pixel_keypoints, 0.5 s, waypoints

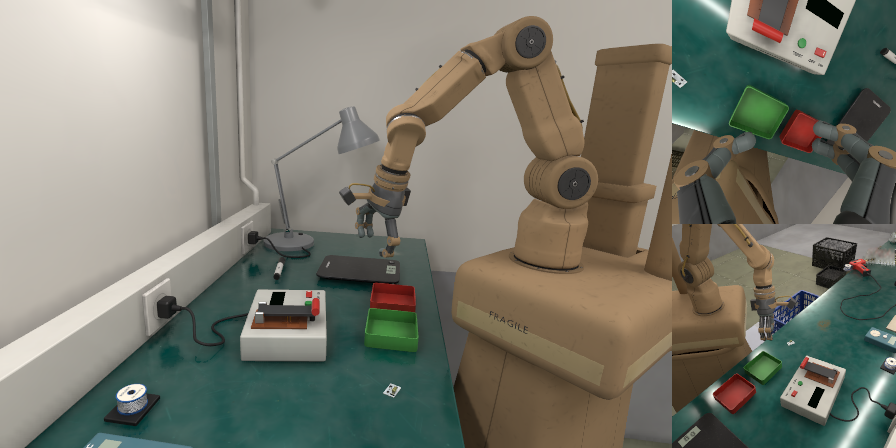R 70 40 769, -19 87 45, -40 -49 78, 52, tips 0 -33 110, 10 33 111, -10 33 111. Camera 422, 3 -97 -25

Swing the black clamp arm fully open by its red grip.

R525526501500623488500589500t500499501i500500500m500500500
